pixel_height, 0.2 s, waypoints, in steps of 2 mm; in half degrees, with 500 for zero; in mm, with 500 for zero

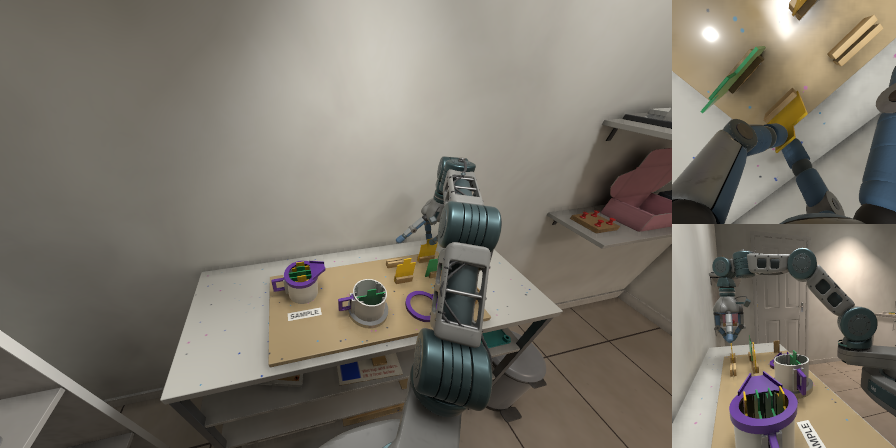R 338 541 666, 0 100 0, -21 0 98, 0, tips 0 -9 158, 124 0 138, 0 10 159, -124 0 138. Camera 1522, 0 58 81, 100 0 0

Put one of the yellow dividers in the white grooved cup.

R430238491t500510492i495500504m500482488r505500504
